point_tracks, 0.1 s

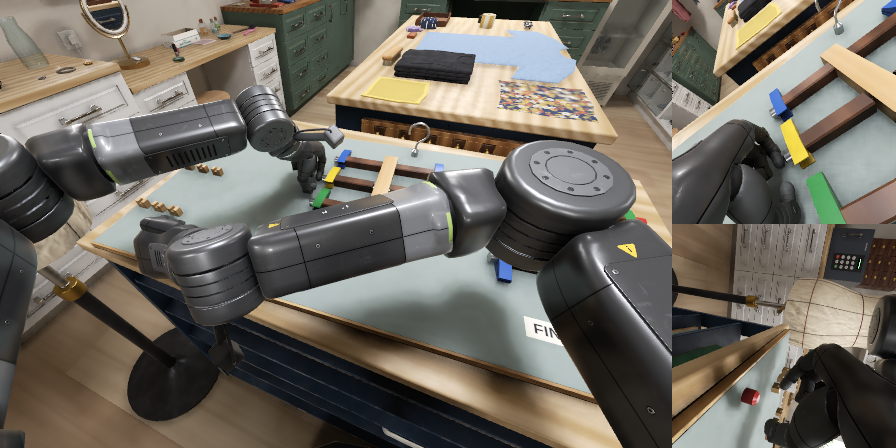R -219 31 432, -8 -18 98, -99 10 -6, 23, tips 15 21 124, 15 73 125, 6 43 74, -10 40 66, -22 39 59. L -46 -85 607, 7 71 70, -31 68 -66, 7, tips 18 -31 107, 18 -63 107, 7 -44 74, -10 -40 66, -22 -39 59. Base. Camera 391, -2 -70 -72
0: (151.9, 269.5, 0.314)
1: (209.5, 241.5, 0.433)
2: (181.8, 244.3, 0.430)
3: (0.015, 0.021, 0.124)
4: (0.015, 0.073, 0.125)
5: (0.006, 0.043, 0.074)
6: (-0.010, 0.040, 0.066)
7: (-0.022, 0.039, 0.059)
10: (306.7, 133.9, 0.523)
11: (311.9, 188.4, 0.598)
12: (316.4, 181.1, 0.616)
13: (0.018, -0.031, 0.107)
14: (0.018, -0.063, 0.107)
15: (0.007, -0.044, 0.074)
16: (-0.010, -0.040, 0.066)
17: (-0.022, -0.039, 0.059)
base: (0.000, 0.000, 0.000)

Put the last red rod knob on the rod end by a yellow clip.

0: (153.7, 271.0, 0.316)
1: (210.5, 242.8, 0.435)
2: (182.9, 245.6, 0.432)
3: (0.015, 0.022, 0.124)
4: (0.015, 0.072, 0.125)
7: (-0.021, 0.039, 0.059)
10: (306.7, 134.0, 0.523)
11: (312.0, 188.4, 0.598)
12: (316.5, 181.2, 0.616)
16: (-0.010, -0.040, 0.065)
17: (-0.021, -0.039, 0.060)
